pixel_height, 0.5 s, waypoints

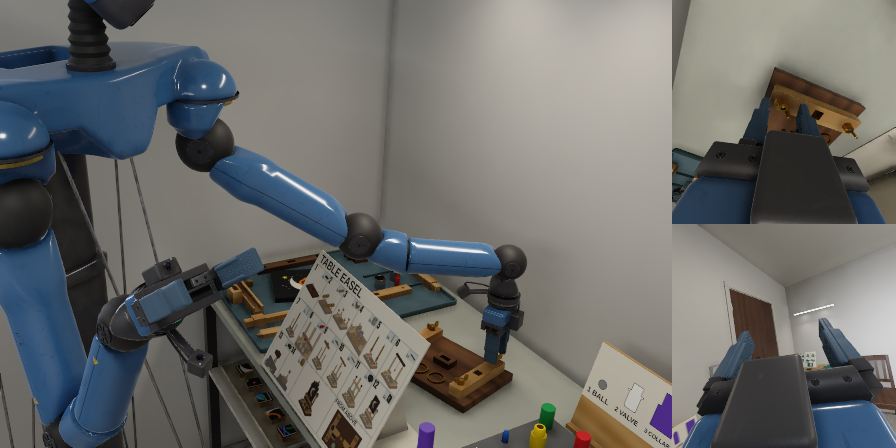R -119 363 681, 62 -59 -51, -64 0 -77, 94. L 383 870 1321, 0 100 0, -58 0 -82, 40. Base. Camera 943, 1 40 92, 100 -3 0

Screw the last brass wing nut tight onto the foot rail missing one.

R216276582 L495351074501374500500 B500500500
